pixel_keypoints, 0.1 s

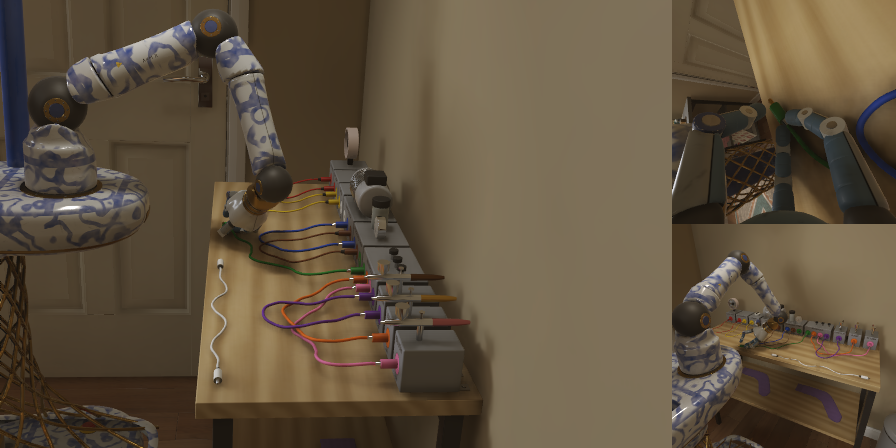R -235 6 1780, -45 34 83, 26 94 -24, 21, tips 0 -32 146, 11 4 146, -11 5 146. Base. Camera 660, 6 -93 -35

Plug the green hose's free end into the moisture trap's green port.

R414474500393488501397519500t500500500i502508502m498508502 B500500500
